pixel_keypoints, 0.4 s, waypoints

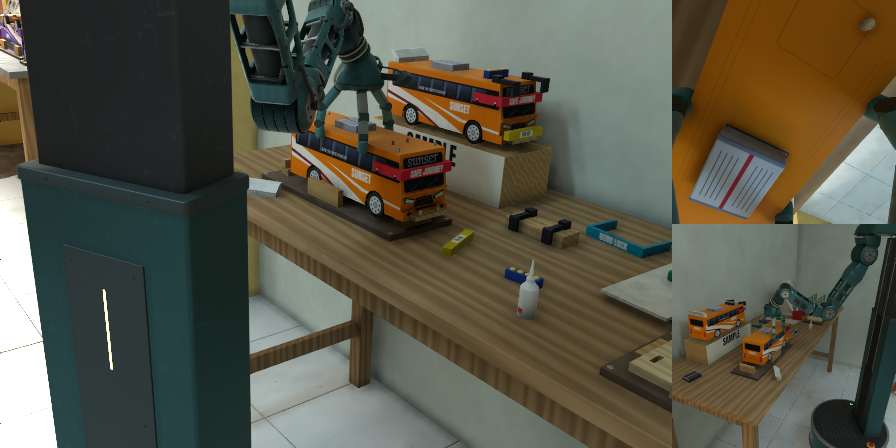R 39 -171 1387, -3 94 35, -79 19 -58, 140, tips 0 -84 151, 65 38 152, -65 37 152. Base. Camera 481, 3 -93 -36

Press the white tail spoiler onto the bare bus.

R522266497548353494489366500t500520504i487492502m510493502 B500500500
